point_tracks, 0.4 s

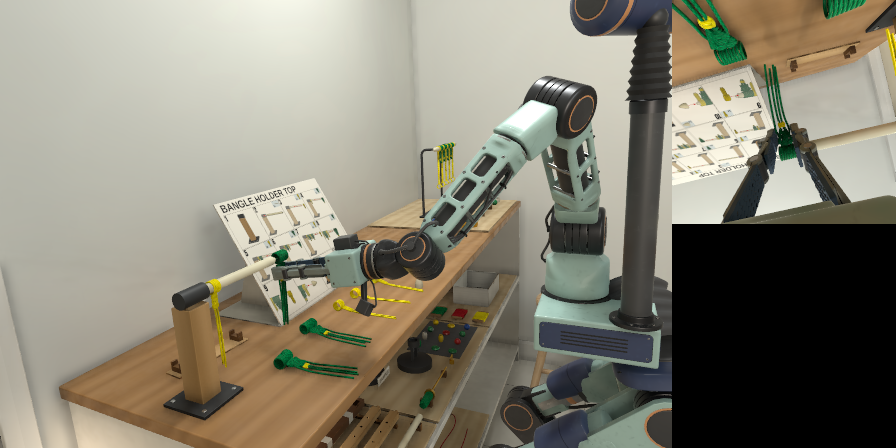R -96 91 940, -84 13 52, -49 22 -85, 24. Base. Camera 423, -8 -97 -21
0: (337.9, 263.8, 0.878)
1: (292.4, 265.8, 0.958)
2: (279.7, 272.5, 0.921)
base: (0.000, 0.000, 0.000)

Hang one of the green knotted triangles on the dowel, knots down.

0: (327.2, 270.4, 0.844)
1: (277.3, 273.9, 0.914)
2: (270.9, 277.3, 0.897)
